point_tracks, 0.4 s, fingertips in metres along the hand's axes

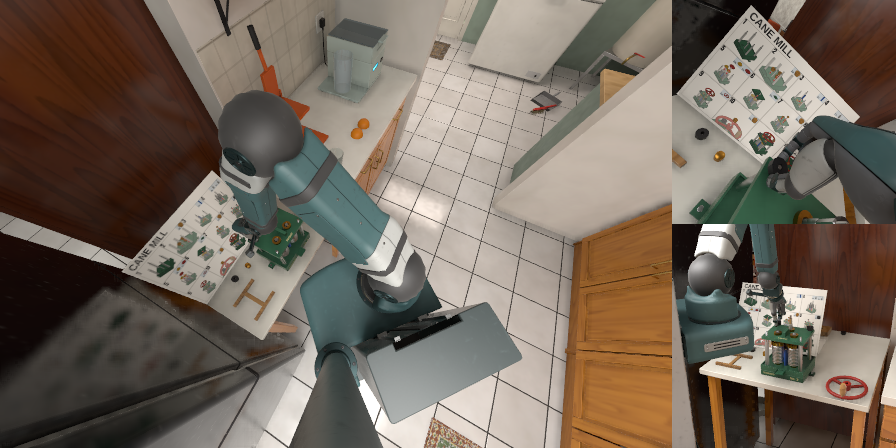R -304 48 805, 0 44 90, -89 -41 20, 10, tips 15 29 125, 16 65 125, 7 43 74. Base. Camera 929, 0 -44 -90
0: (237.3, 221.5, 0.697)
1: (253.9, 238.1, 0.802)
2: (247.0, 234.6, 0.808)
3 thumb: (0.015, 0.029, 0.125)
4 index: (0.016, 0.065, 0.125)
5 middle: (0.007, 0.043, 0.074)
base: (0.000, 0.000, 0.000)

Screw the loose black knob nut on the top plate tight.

0: (237.2, 221.5, 0.696)
1: (254.9, 238.7, 0.800)
2: (245.9, 234.0, 0.808)
3 thumb: (0.014, 0.023, 0.125)
4 index: (0.017, 0.071, 0.125)
